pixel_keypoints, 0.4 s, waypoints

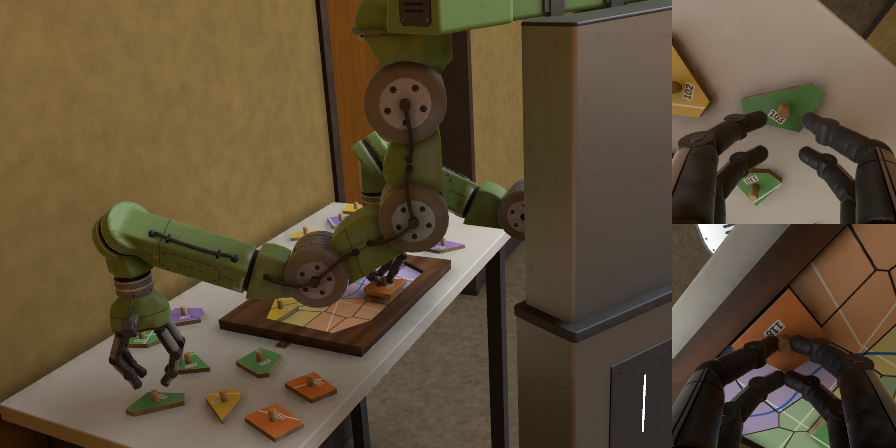R 92 104 1538, 7 94 34, -95 16 -26, 7, tips 18 -11 147, 18 13 147, -18 6 145, -18 -6 145. L -303 248 1242, 10 94 33, -99 11 0, 30, tips 18 23 146, 18 -23 147, -18 -23 146, -18 23 146. Base. Camera 657, -10 -94 -32

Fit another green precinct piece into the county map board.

R541494500548574499539578501t500508497i500489495m500493497r500507497 L305631502307730503330726503t500495500i500505500m500504500r500496500 B500500500
